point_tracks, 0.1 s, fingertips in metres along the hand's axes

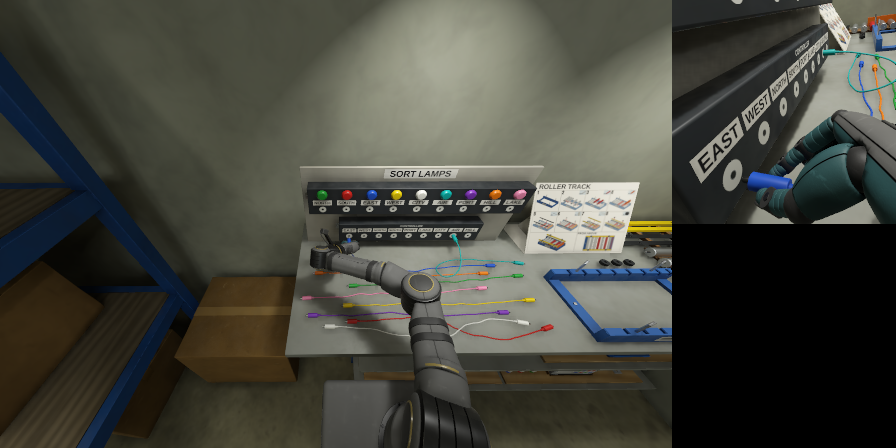R 55 76 901, -1 -10 100, 100 0 1, 5, tips 14 26 104, 14 49 106, 6 38 52. Base. Head 0 42. Camera 741, 0 -75 -66
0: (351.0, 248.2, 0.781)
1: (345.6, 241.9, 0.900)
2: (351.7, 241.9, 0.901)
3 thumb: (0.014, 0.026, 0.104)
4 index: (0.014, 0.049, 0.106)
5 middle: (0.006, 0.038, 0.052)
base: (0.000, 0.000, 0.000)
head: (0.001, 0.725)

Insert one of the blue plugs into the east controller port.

0: (350.9, 247.4, 0.782)
1: (346.2, 241.5, 0.901)
2: (351.2, 241.5, 0.901)
3 thumb: (0.014, 0.035, 0.102)
4 index: (0.015, 0.039, 0.102)
